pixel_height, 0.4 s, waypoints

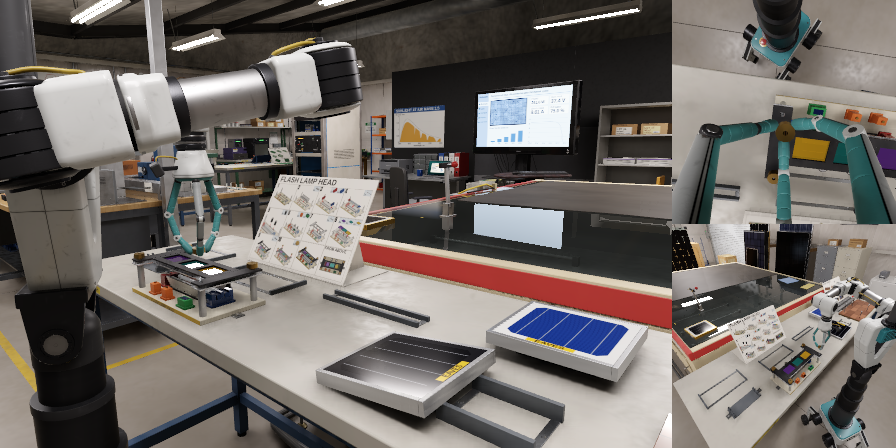R -289 216 932, 0 100 1, -41 -1 91, 20, tips 0 -15 199, 15 9 199, -15 8 199. Base. Camera 374, 0 18 98, 100 2 0

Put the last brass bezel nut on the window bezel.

R198252149499485500485t500507498i490494497m510495496 B500500500
